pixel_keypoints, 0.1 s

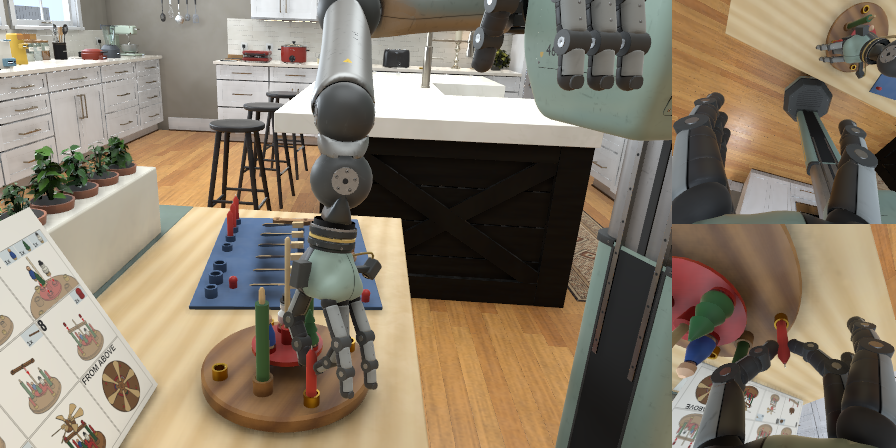R -29 173 696, -15 98 13, 74 20 -65, 8, tips 0 -15 144, 23 77 146, 0 11 146, -23 78 145. L 153 -128 417, -3 94 34, -27 -33 90, 126, tips 0 76 145, 23 -74 147, 0 -74 147, -23 -74 147. Base. Camera 493, 3 -94 -34

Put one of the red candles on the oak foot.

R491564500471693496483702504t500509497i500499500m500486494r500500500 L722080501647245500762262500 B500500500
